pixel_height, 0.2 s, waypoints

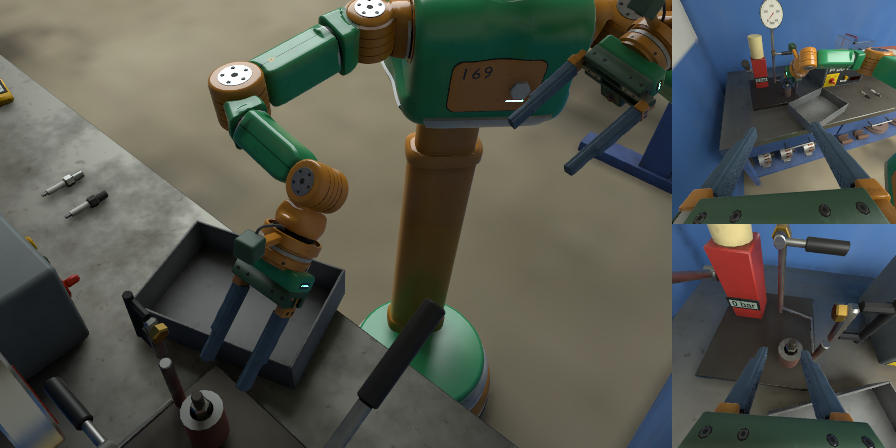R -124 609 352, -45 70 -55, -77 1 64, 48. L 246 445 553, -74 50 -44, -55 -9 83, 80. Camera 756, 0 73 69, 100 0 0

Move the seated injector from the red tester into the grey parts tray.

R226366146500502500500 L545139312500500500500
